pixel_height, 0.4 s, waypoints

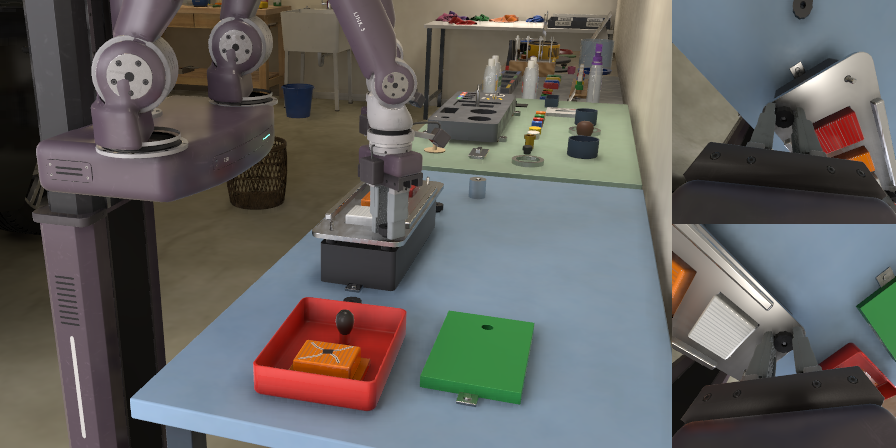R 82 390 1094, 0 100 1, 60 0 -80, 27. L 92 390 1410, 0 100 0, 49 0 -87, 26. Base. Camera 491, 0 33 94, 100 0 0

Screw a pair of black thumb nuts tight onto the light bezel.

R387226101500523501515 L382171102500523500511 B500500500
